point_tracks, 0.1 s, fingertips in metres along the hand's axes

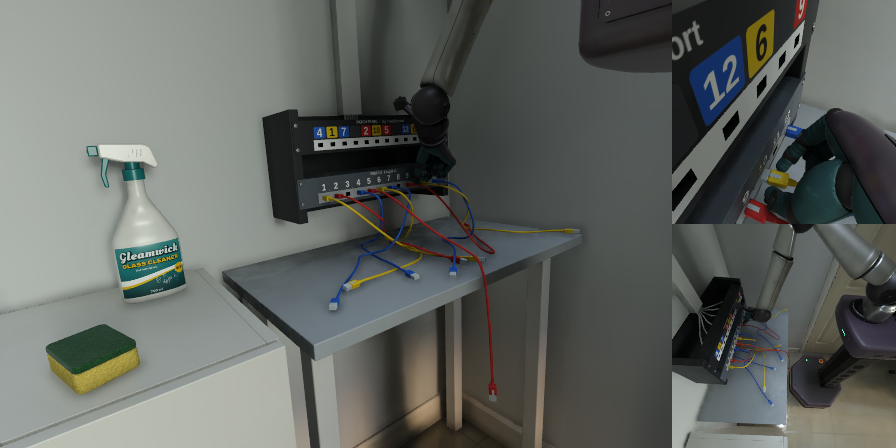R 223 -114 930, -25 78 58, 79 -18 59, 7, tips 16 33 124, 15 65 126, 6 45 63, -10 43 56, -22 42 51. Base. Camera 1031, -8 -98 -20
0: (439.8, 137.3, 0.861)
1: (417.0, 179.9, 0.922)
2: (423.8, 178.8, 0.938)
3 thumb: (0.016, 0.033, 0.124)
4 index: (0.015, 0.065, 0.126)
5 middle: (0.006, 0.045, 0.063)
6 ring: (-0.010, 0.043, 0.056)
7 little: (-0.022, 0.042, 0.051)
base: (0.000, 0.000, 0.000)

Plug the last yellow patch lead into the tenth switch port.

0: (443.4, 140.2, 0.847)
1: (418.3, 180.7, 0.918)
2: (425.7, 179.6, 0.932)
3 thumb: (0.015, 0.031, 0.124)
4 index: (0.015, 0.063, 0.126)
5 middle: (0.006, 0.042, 0.067)
6 ring: (-0.010, 0.041, 0.062)
7 little: (-0.021, 0.040, 0.056)
